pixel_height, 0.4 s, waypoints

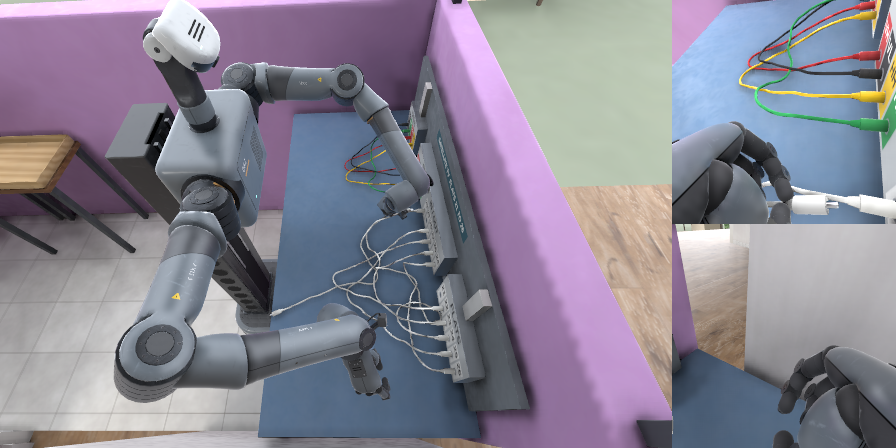R 79 843 87, 40 91 11, 10 8 -99, 6, tips 17 31 108, 25 62 109, 6 44 75, -13 40 66. L 187 900 603, 42 91 -6, 57 -31 -76, 0, tips 15 -36 108, 24 -51 110, 6 -44 70, -13 -41 62. Base. Camera 984, -3 85 53, 100 4 0

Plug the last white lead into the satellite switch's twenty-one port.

R381373142500500500499t500500500i500500500m500499499r500500500 L404220075499502499501t503492496i499508494m500500499r500499499
